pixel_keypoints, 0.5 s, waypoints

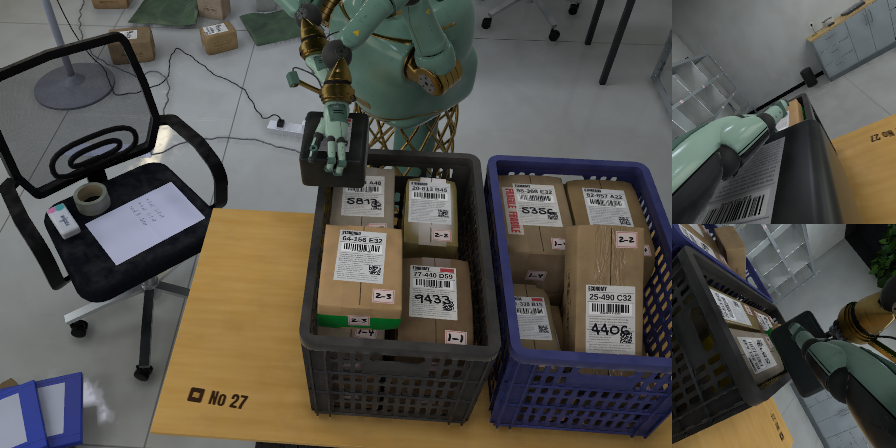R -14 -232 1357, -1 90 44, 33 42 -85, 24, tips 47 88 62, 22 118 84, 2 130 85. L -18 -110 1214, -19 82 53, -26 -57 78, 0, tips 54 -80 67, 20 -71 89, 4 -74 94. Camera 1160, 0 -68 -73

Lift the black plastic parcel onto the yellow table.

R451234532449312536452323533t500500500i500499500m495511479 L447301546437384543439392543t501499500i499511496m499514495
